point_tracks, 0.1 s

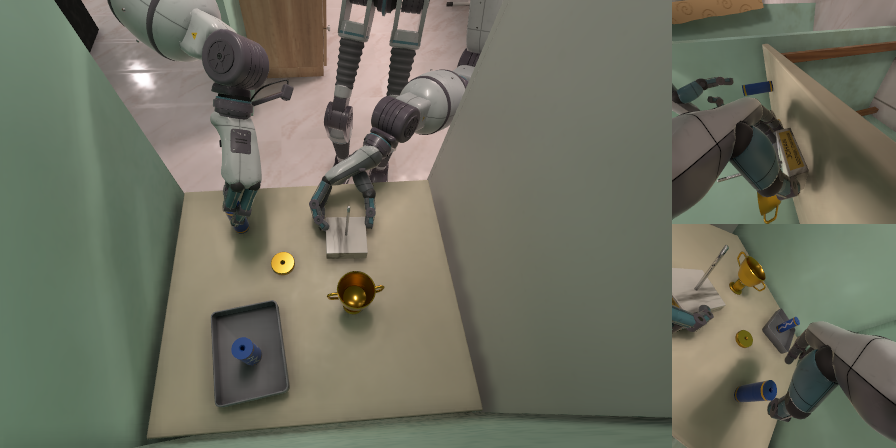R -203 -48 688, -40 55 74, 25 84 -48, 48, tips 22 11 154, 22 104 154, 9 55 93. L 23 -5 787, 4 100 1, 100 -4 3, 81, tips 21 -8 153, 29 -111 155, 5 -106 154. Base. Camera 723, 2 -47 -88
0: (245.0, 157.1, 0.599)
1: (230.5, 185.1, 0.704)
2: (234.3, 212.9, 0.671)
3: (0.022, 0.011, 0.154)
4: (0.022, 0.104, 0.154)
5: (0.009, 0.055, 0.093)
10: (343.3, 167.7, 0.786)
11: (367.3, 219.9, 0.788)
12: (322.9, 221.5, 0.786)
13: (0.021, -0.008, 0.153)
14: (0.029, -0.111, 0.155)
15: (0.005, -0.106, 0.154)
base: (0.000, 0.000, 0.000)

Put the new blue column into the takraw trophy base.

0: (240.3, 157.3, 0.604)
1: (226.9, 184.6, 0.710)
2: (230.3, 212.3, 0.677)
4: (0.022, 0.105, 0.154)
10: (343.3, 168.8, 0.789)
11: (364.0, 221.0, 0.792)
12: (326.2, 222.3, 0.789)
13: (0.028, -0.040, 0.150)
14: (0.029, -0.089, 0.154)
15: (0.005, -0.096, 0.152)
